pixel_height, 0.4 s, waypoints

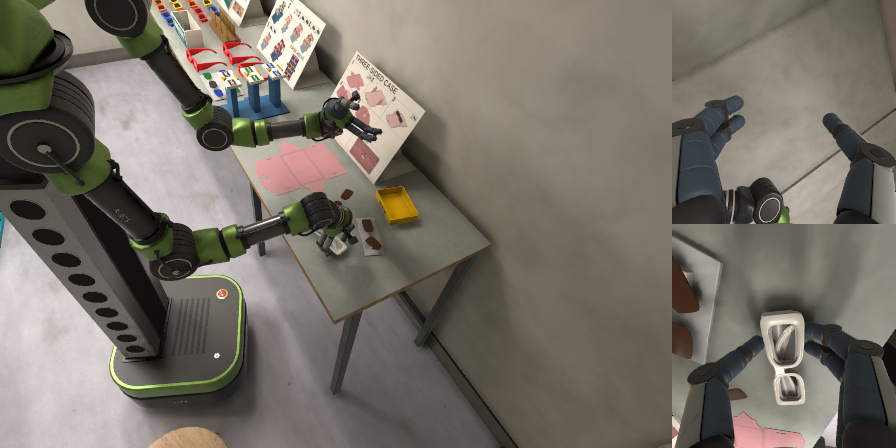R 76 926 709, 5 99 9, -75 10 -65, 43, tips 0 -30 145, 12 30 146, -12 30 146. L 122 580 842, 55 -36 -75, -60 -79 -7, 88, tips 0 53 146, 12 -52 147, -12 -52 147. Base. Camera 949, 6 76 65, 100 -8 0

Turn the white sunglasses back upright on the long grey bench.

R335243023500500500526t500486500i500513500m500513500 L364120369500500500501t500500500i500499500m500500500
